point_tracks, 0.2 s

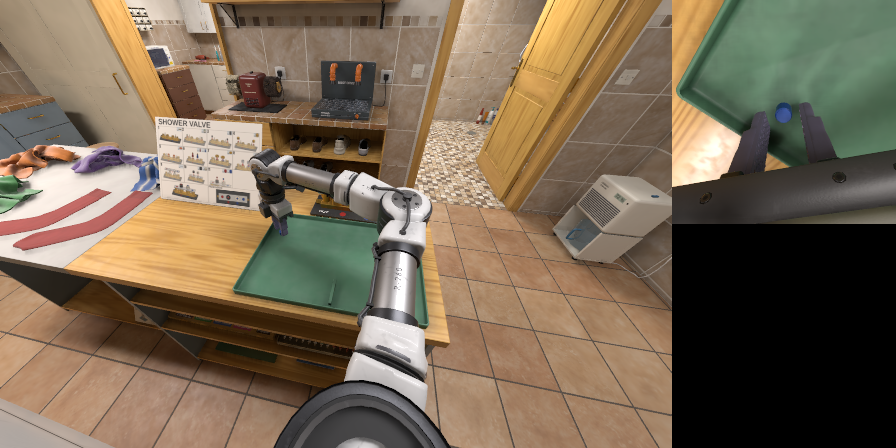R -177 14 720, 0 74 68, 67 50 -54, 31. Base. Camera 1381, 0 -74 -67
0: (273.0, 197.0, 0.639)
1: (275.8, 223.6, 0.733)
2: (284.3, 231.6, 0.706)
base: (0.000, 0.000, 0.000)

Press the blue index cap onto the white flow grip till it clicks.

0: (273.4, 198.5, 0.642)
1: (276.1, 224.7, 0.737)
2: (284.6, 232.8, 0.709)
